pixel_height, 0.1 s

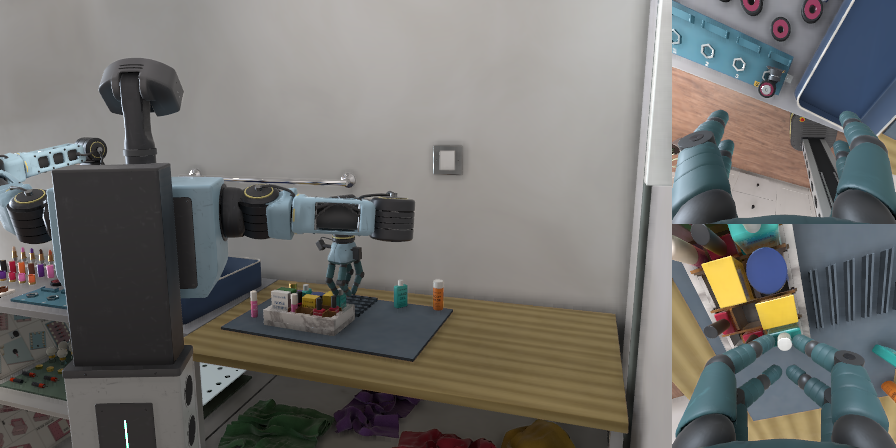R 14 496 1530, 1 100 2, 63 -2 78, 17, tips 19 -17 131, 19 17 131, -19 10 128, -19 -10 129. L -683 345 1690, 0 100 0, 100 0 0, 112, tips 19 66 131, 19 -66 131, -19 -66 131, -19 66 131. Base. Camera 599, 0 20 98, 100 2 0

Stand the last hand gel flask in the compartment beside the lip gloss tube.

R345285113500500500502t500500500i500501500m500504500r500496500 L097226254500500500500 B500500500
